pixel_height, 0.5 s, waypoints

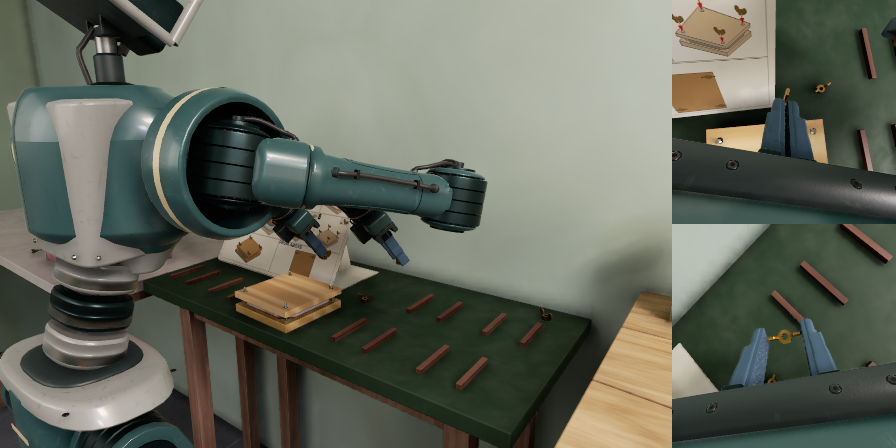R 125 318 968, 56 81 17, 29 0 -96, 34. L -41 318 1017, 53 78 33, 52 1 -85, 2. Base. Camera 434, 0 25 97, 100 2 0

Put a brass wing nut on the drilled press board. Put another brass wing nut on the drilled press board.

R341263113499501500490 L286249113501541493498 B500500500
